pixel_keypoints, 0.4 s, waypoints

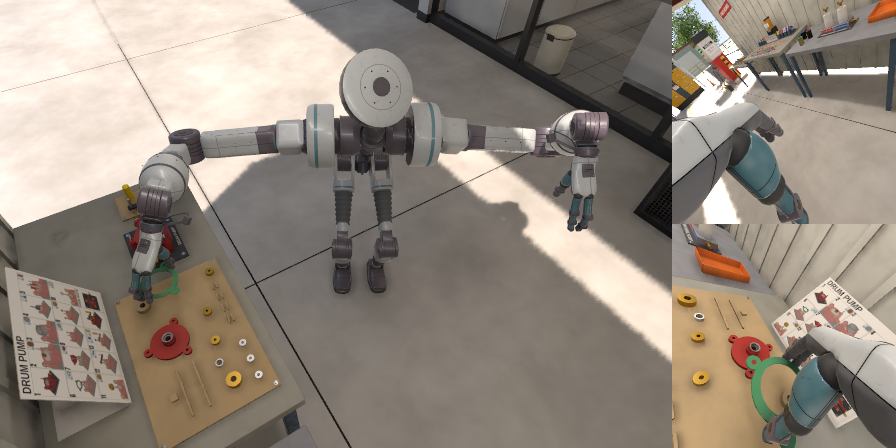R -542 173 1316, -1 68 73, -35 68 -64, 107, tips 21 -3 153, 34 124 155, 9 125 155. L 710 -47 1327, 0 66 75, -2 -75 66, 119, tips 21 14 152, 30 -130 154, 6 -130 154. Base. Camera 1230, 0 -66 -75

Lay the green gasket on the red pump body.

R298479550322499543300536553t500514502i499493501m500493501 L744433500719452500736501500 B500500500
